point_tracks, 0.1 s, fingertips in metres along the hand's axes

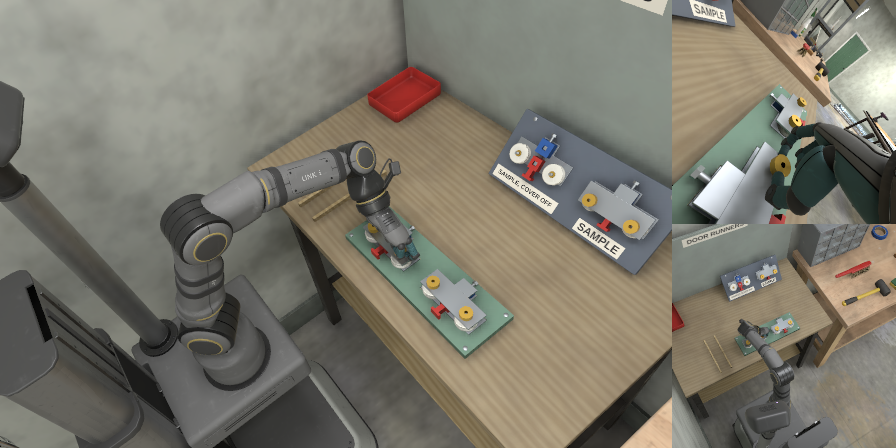R 126 58 1028, 17 60 78, 48 65 -60, 10, tips 14 24 91, 21 54 92, 6 38 53. Base. Camera 891, -17 -61 -77
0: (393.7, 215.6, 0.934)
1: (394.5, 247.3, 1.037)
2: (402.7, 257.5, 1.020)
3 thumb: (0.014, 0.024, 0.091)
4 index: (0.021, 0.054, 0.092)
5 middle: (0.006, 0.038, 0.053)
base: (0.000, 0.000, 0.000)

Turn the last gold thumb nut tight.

0: (393.9, 215.6, 0.937)
1: (399.2, 249.1, 1.036)
2: (399.2, 257.4, 1.023)
3 thumb: (0.019, 0.034, 0.086)
4 index: (0.017, 0.042, 0.085)
